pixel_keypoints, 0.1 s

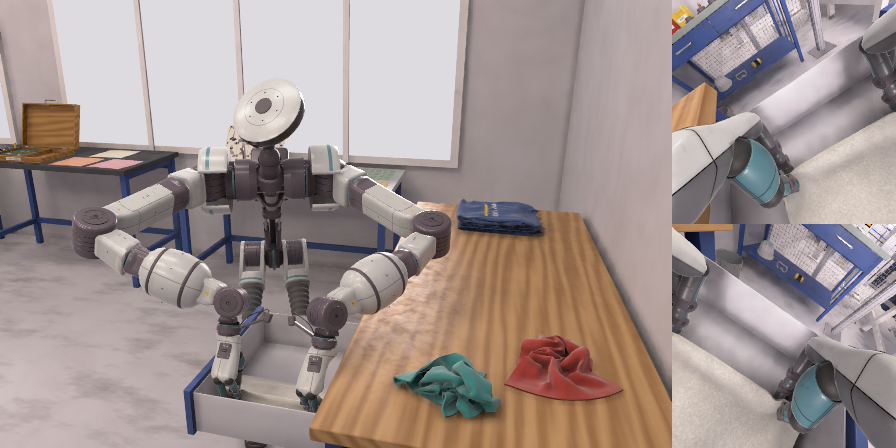R -271 458 1498, 6 85 52, -25 52 -82, 2, tips 15 37 153, 29 58 153, 9 62 155. L -59 475 1445, 6 85 52, 24 -52 82, 1, tips 29 -37 153, 30 -61 154, 6 -55 152. Base. Camera 1587, 0 -95 -31

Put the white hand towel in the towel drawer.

R392704500400749498398754502t507507498i500512501m498513500 L473722500477768498476774502t493494498i500488501m500486501 B500500500
